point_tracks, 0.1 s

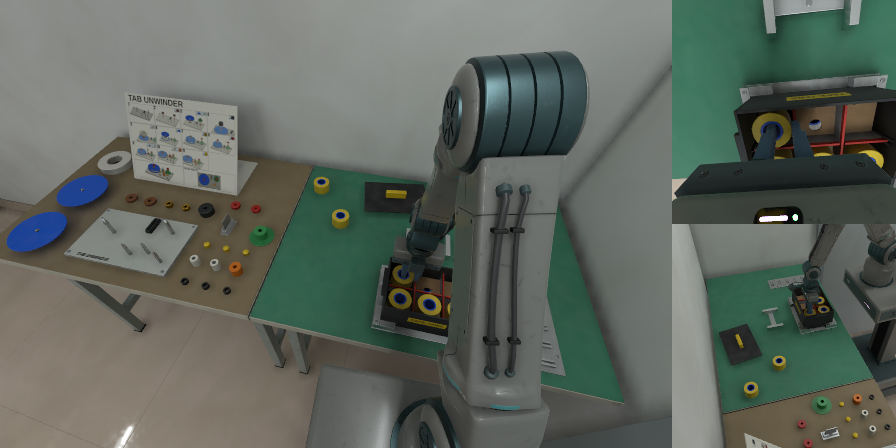R 192 130 787, 0 65 76, 97 17 -15, 22. Base. Camera 1571, 0 -65 -76
0: (419.0, 246.2, 0.695)
1: (401.2, 271.9, 0.790)
2: (417.5, 275.0, 0.784)
base: (0.000, 0.000, 0.000)

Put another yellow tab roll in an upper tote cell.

0: (419.2, 245.7, 0.693)
1: (401.3, 271.5, 0.788)
2: (417.6, 274.6, 0.782)
